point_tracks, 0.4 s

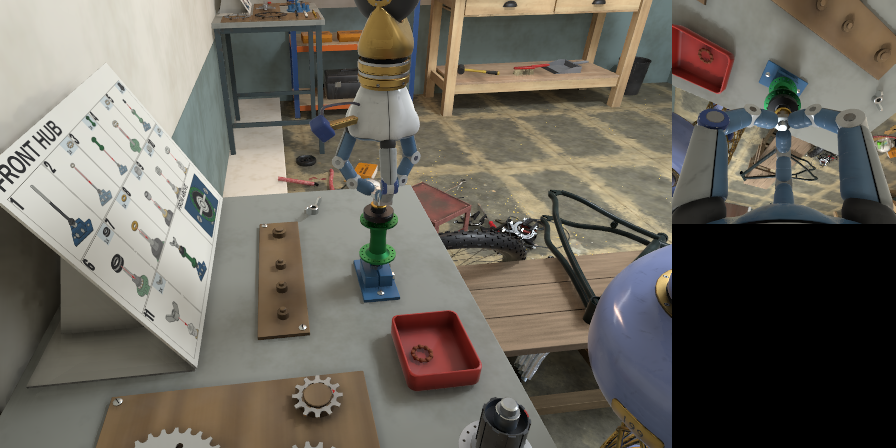R 57 -38 645, 1 85 53, -11 -52 84, 13, tips 0 -16 132, 13 7 132, -12 7 132. Base. Camera 451, -1 -85 -53
0: (381.4, 106.6, 0.581)
1: (380.4, 200.6, 0.631)
2: (375.7, 188.7, 0.659)
3: (0.000, -0.016, 0.132)
4: (0.013, 0.007, 0.132)
5: (-0.012, 0.007, 0.132)
base: (0.000, 0.000, 0.000)

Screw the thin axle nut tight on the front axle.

0: (382.2, 106.6, 0.582)
1: (373.3, 196.8, 0.640)
2: (383.7, 191.9, 0.651)
3: (0.000, -0.010, 0.129)
4: (0.005, 0.005, 0.128)
5: (-0.006, 0.004, 0.128)
